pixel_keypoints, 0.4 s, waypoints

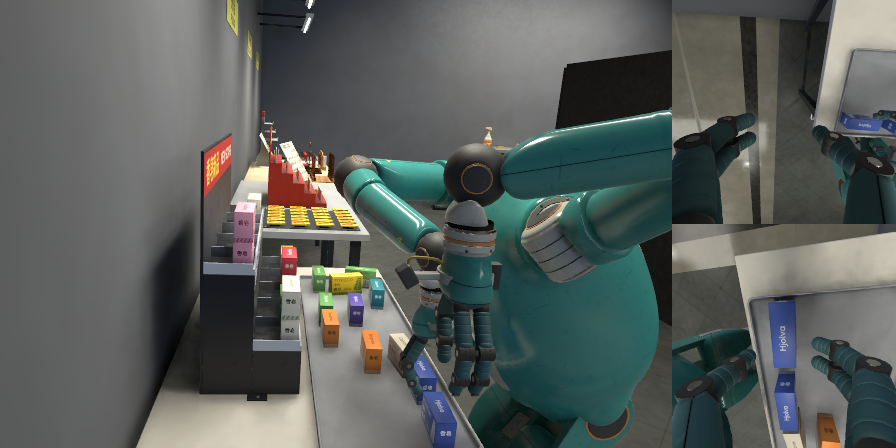R 181 277 944, 5 97 22, -100 6 -6, 61, tips 0 -40 146, 12 38 147, -12 39 147. L 145 174 653, -6 98 21, -11 -22 97, 62, tips 0 40 145, 12 -39 146, -12 -39 146. Base. Camera 1293, 6 -97 -21

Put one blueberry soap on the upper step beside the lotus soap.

R602641499627732499579738499t500500500i500500500m500500500 L627571500606689497627734504t500499501i500501500m500501500
